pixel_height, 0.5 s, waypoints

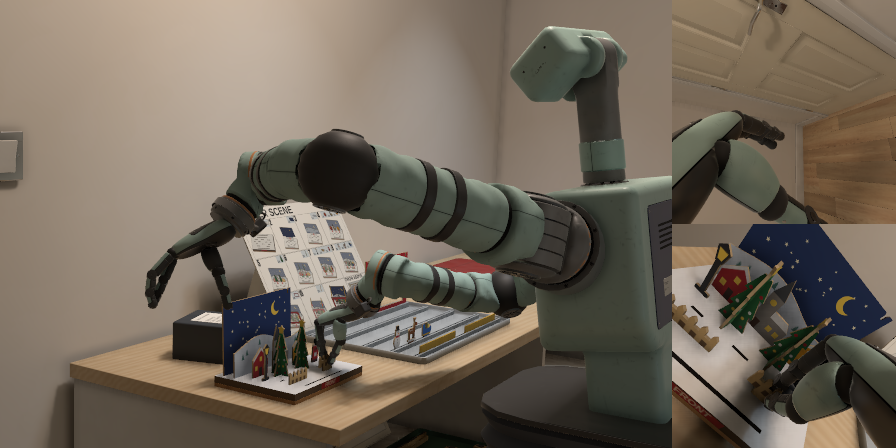R 3 467 1696, -6 100 3, -84 -7 53, 0, tips 13 34 104, 18 44 106, 3 45 105. L -187 276 1261, 4 93 -37, 98 3 19, 81, tips 13 10 103, 18 -89 104, 3 -90 105. Base. Camera 508, 0 13 99, 100 -4 0

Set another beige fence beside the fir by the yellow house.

R327362032502503500501t501512496i500496498m500497499 L189301232t500500500i500500500m500500500 B500500500
